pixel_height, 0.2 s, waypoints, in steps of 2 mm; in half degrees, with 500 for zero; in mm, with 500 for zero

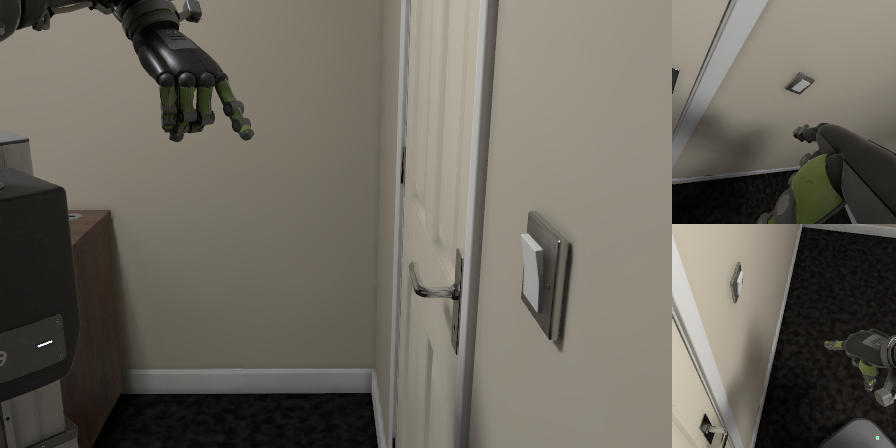R -156 139 808, 0 100 0, 72 0 -70, 65, tips 16 -2 113, 27 120 99, 5 39 93, -12 39 98, -24 43 92. Camera 1404, 0 29 96, 100 0 0

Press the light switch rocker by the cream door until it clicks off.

R207146628498494494501t500500500i501503497m500499494r501497495l501498497
